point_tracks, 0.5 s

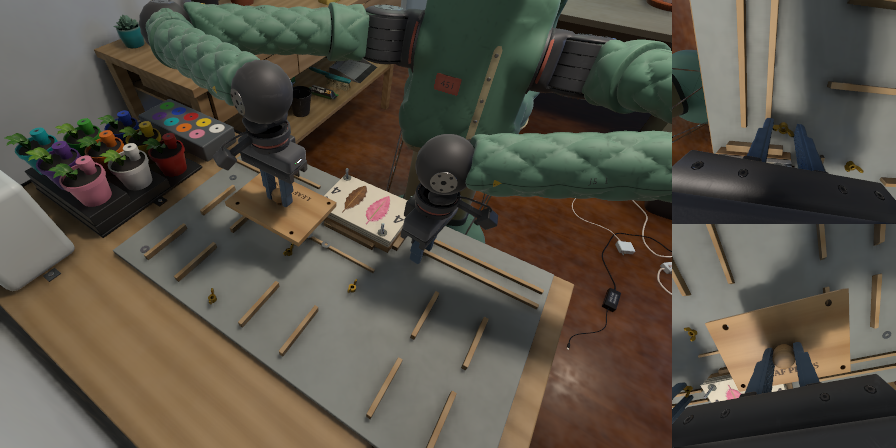R -107 -54 682, 0 66 75, -83 -42 37, 27. L 163 50 687, 1 66 75, -66 57 -49, 30. Camera 598, 0 -66 -75
0: (269.7, 141.9, 0.592)
1: (288.0, 199.4, 0.673)
2: (269.0, 189.7, 0.690)
10: (433.3, 205.4, 0.597)
11: (413.6, 257.2, 0.675)
12: (427.7, 241.5, 0.700)

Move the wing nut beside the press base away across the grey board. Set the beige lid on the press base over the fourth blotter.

0: (339.3, 130.8, 0.611)
1: (346.4, 186.7, 0.695)
2: (331.7, 180.0, 0.708)
10: (439.3, 214.9, 0.583)
11: (419.1, 266.1, 0.662)
12: (432.2, 250.9, 0.684)
